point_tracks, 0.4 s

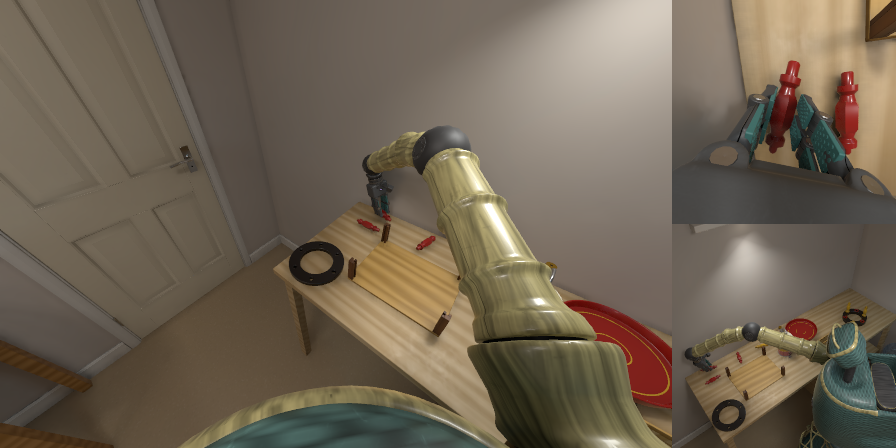R 219 -66 1072, 27 82 50, -86 44 -26, 28. Base. Head -8 40. Camera 700, 0 -76 -64
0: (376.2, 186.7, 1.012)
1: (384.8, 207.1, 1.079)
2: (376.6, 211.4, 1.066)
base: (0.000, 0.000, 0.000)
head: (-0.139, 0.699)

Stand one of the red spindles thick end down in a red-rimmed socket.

0: (384.9, 180.9, 0.910)
1: (388.2, 202.2, 0.994)
2: (384.4, 204.2, 0.991)
